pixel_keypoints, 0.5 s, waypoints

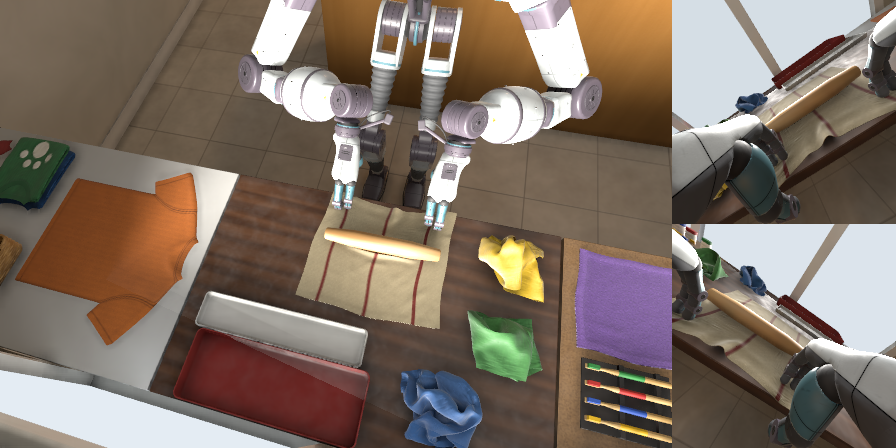R 36 -90 1180, 3 53 84, -26 82 -51, 60, tips 21 18 153, 30 98 155, 6 99 154. L 266 -40 1138, 4 54 84, 26 -82 51, 60, tips 21 -18 153, 30 -98 155, 6 -99 155. Base. Camera 1812, -7 -45 -89

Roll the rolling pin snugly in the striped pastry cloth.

R516397529516437517510461510t500499500i500498501m499499501 L605421531598461517596487510t500500500i500501500m500502500 B501501500
